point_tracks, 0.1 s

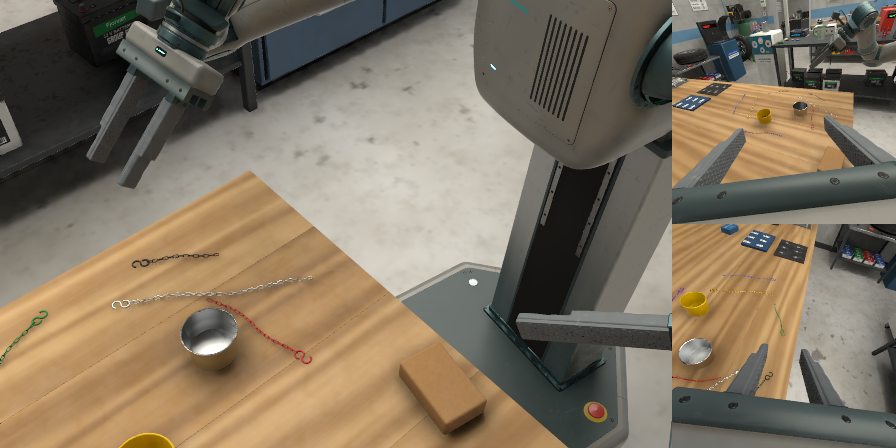R -275 -74 871, -53 84 16, -73 -54 42, 52. L 143 137 563, -84 1 54, 39 -69 61, 128. Camera 761, 0 -68 -74
0: (160.4, 79.6, 0.852)
1: (131.0, 178.5, 0.856)
2: (96.2, 149.3, 0.886)
10: (679.5, 413.8, 0.497)
11: (533.7, 322.1, 0.608)
12: (490.6, 477.5, 0.517)

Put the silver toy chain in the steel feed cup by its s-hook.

0: (159.1, 112.7, 0.835)
1: (126.3, 209.1, 0.852)
2: (105.3, 182.4, 0.885)
10: (679.6, 414.0, 0.497)
11: (533.8, 322.3, 0.608)
12: (490.6, 477.6, 0.517)
